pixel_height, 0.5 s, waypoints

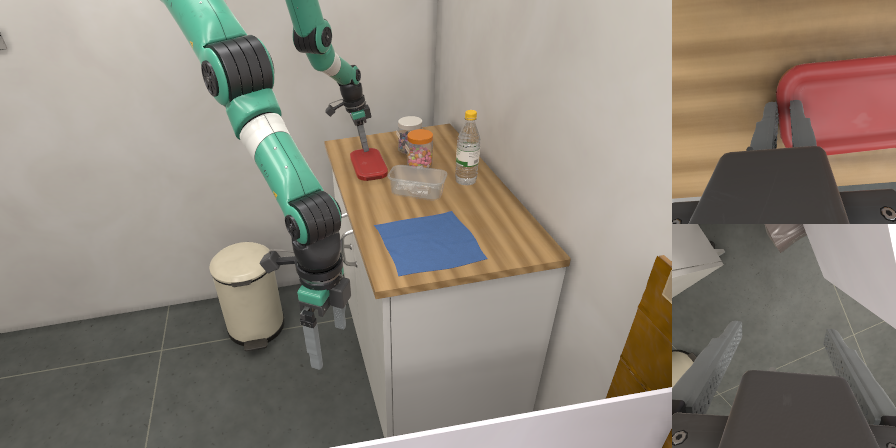R -61 623 572, 0 100 0, -42 0 -91, 80. L 39 735 1514, 17 99 1, 16 -1 -99, 11. Base. Camera 771, -4 56 82, 100 8 0

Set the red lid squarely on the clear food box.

R327332167 L364141053500500500489 B500500500
